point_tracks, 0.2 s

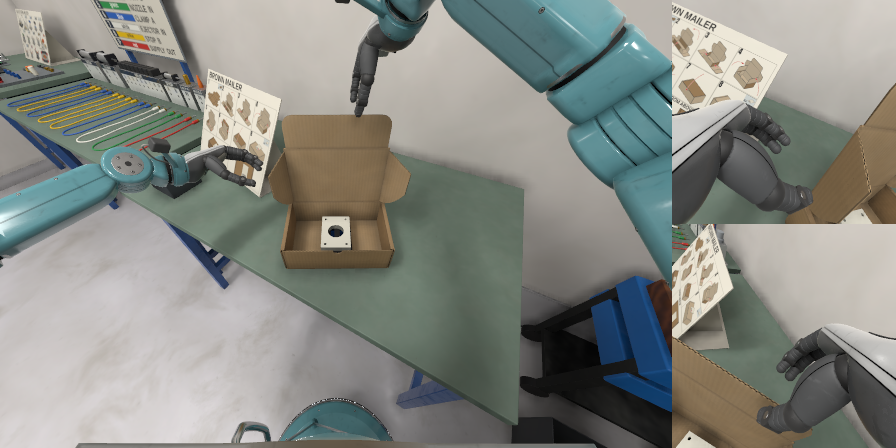R 42 -234 430, -21 66 72, -1 -74 67, 46, tips 15 16 125, 21 77 125, 4 77 126. L -197 -122 534, 88 31 36, 1 74 -67, 56, tips 15 -12 125, 21 -82 125, 4 -83 126. Base. Head 0 49. Camera 1301, 0 -66 -75
0: (379.1, 18.4, 0.343)
1: (358.5, 107.6, 0.408)
2: (355.8, 94.7, 0.452)
3: (0.015, 0.016, 0.125)
4: (0.021, 0.077, 0.125)
5: (0.004, 0.077, 0.126)
10: (196.9, 150.3, 0.491)
11: (248.6, 181.5, 0.508)
12: (256.0, 162.7, 0.559)
13: (0.015, -0.012, 0.125)
14: (0.021, -0.082, 0.125)
15: (0.004, -0.083, 0.126)
base: (0.000, 0.000, 0.000)
head: (0.001, 0.850)

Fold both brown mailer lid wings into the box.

0: (379.4, 18.5, 0.342)
1: (358.5, 107.9, 0.407)
2: (355.9, 95.1, 0.451)
3: (0.015, 0.016, 0.124)
10: (197.0, 150.1, 0.490)
11: (248.7, 181.4, 0.508)
12: (256.2, 162.5, 0.559)
13: (0.014, -0.012, 0.125)
